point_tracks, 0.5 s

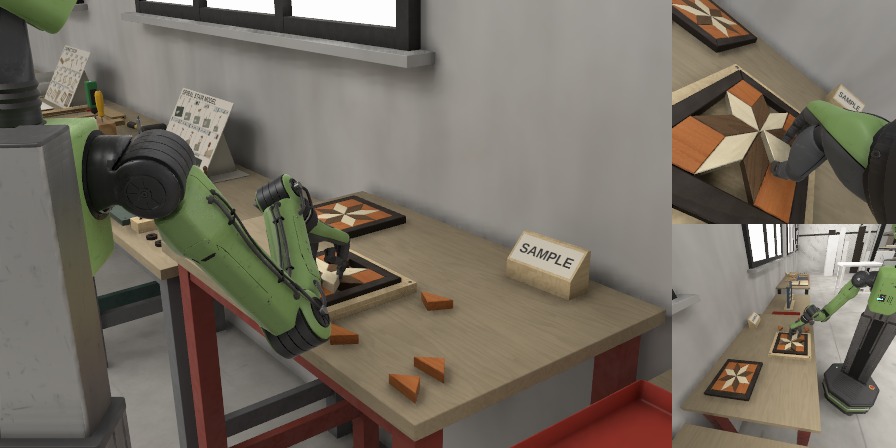R -14 104 1565, 7 94 34, 82 -24 51, 20, tips 15 23 124, 15 71 126, 6 45 62, -11 43 55. Base. Camera 683, -4 -94 -34
0: (323.7, 218.8, 1.525)
1: (319.7, 277.6, 1.555)
2: (336.0, 272.2, 1.575)
3: (0.015, 0.023, 0.124)
4: (0.015, 0.071, 0.126)
5: (0.006, 0.045, 0.062)
6: (-0.011, 0.043, 0.055)
base: (0.000, 0.000, 0.000)

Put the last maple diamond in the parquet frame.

0: (323.5, 218.8, 1.525)
1: (317.8, 278.2, 1.553)
2: (337.7, 271.6, 1.577)
3: (0.015, 0.017, 0.124)
4: (0.015, 0.077, 0.126)
5: (0.006, 0.044, 0.068)
6: (-0.011, 0.042, 0.060)
